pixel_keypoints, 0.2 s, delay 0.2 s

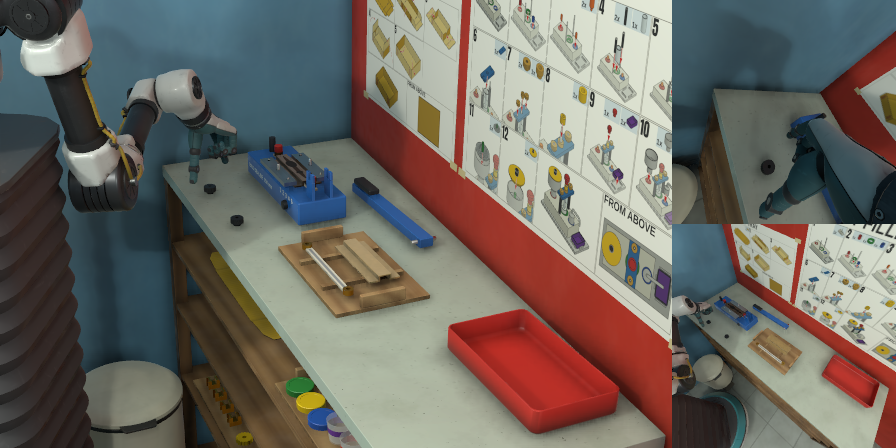R -255 -113 2163, 0 91 42, 45 -38 81, 71, tips 15 -12 123, 15 105 124, 6 43 74, -10 40 66, -21 39 59. Base. Camera 859, 0 -91 -42

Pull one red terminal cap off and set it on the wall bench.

R389303484383397490402383477t500520501i500474502m500500500r500500500l499500500 B500500500
